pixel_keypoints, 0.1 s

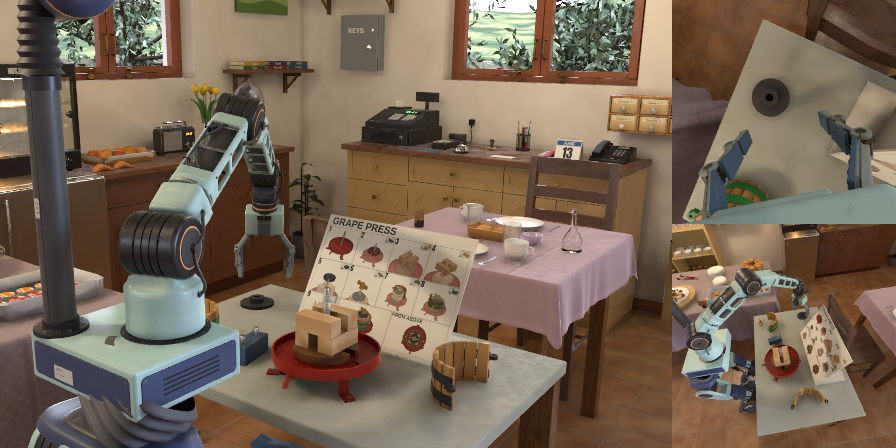R -187 126 1903, -4 91 42, 100 1 6, 112. Base. Camera 674, 1 -97 -23

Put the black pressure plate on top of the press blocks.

R423517520399576520449574524 B500500500
